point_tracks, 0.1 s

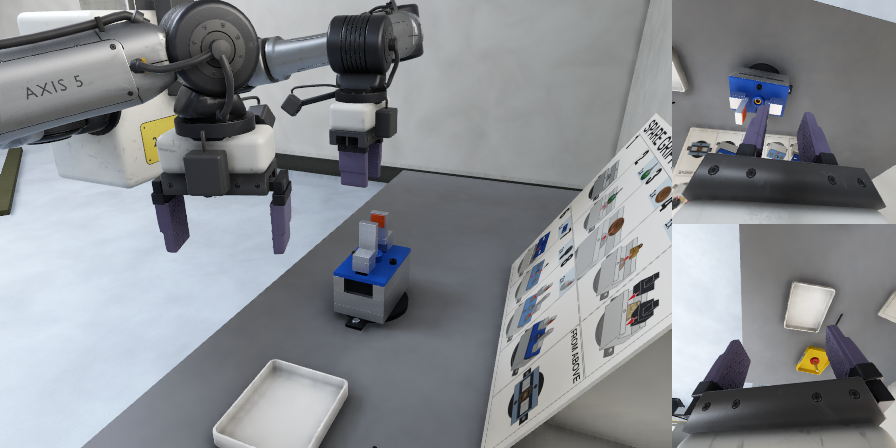R -106 10 467, 2 92 40, 100 1 -7, 94. L 36 -74 684, 2 92 40, 43 -37 82, 38. Base. Camera 390, -2 -92 -40
0: (213.2, 110.3, 0.419)
1: (171.7, 232.7, 0.471)
2: (284.8, 234.1, 0.463)
10: (360.0, 86.0, 0.635)
11: (367.7, 166.2, 0.707)
12: (351.9, 177.6, 0.660)
base: (0.000, 0.000, 0.000)

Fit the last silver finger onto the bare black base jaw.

0: (213.4, 110.4, 0.419)
1: (171.8, 232.7, 0.471)
2: (284.9, 234.1, 0.463)
10: (341.1, 77.7, 0.673)
11: (354.6, 151.8, 0.759)
12: (328.7, 167.9, 0.683)
